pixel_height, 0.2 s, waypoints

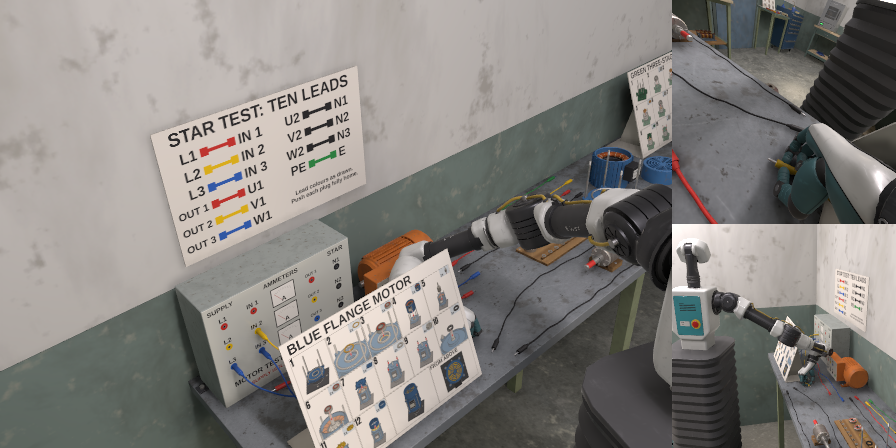R 209 1007 1104, 17 96 24, 82 0 -57, 0, tips 18 37 105, 19 56 108, 7 45 63, -10 42 57, -22 41 51. Base. Camera 1004, -5 52 85, 100 9 0

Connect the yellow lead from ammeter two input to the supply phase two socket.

R461328013500500500500t502513493i503488492m500500500r500501499l500501499 B500500500
